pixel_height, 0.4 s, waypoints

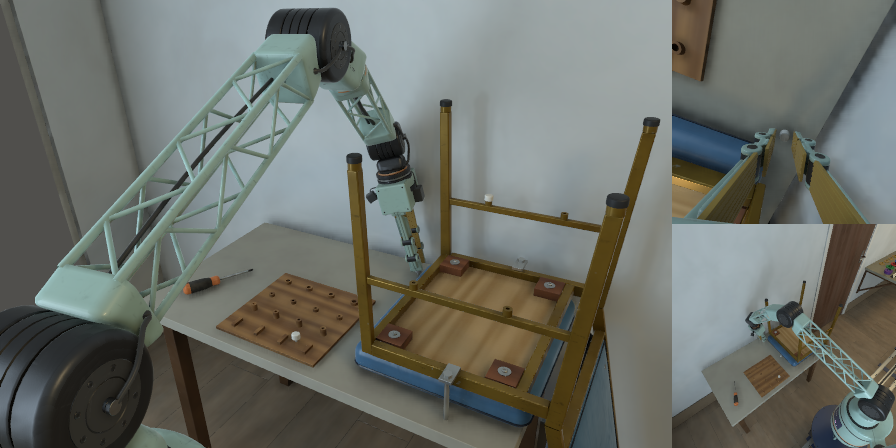R 177 754 1287, 23 97 -8, 32 0 95, 31. Base. Camera 803, -2 44 90, 100 6 0

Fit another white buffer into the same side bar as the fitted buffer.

R416262036500500500500 B500500500
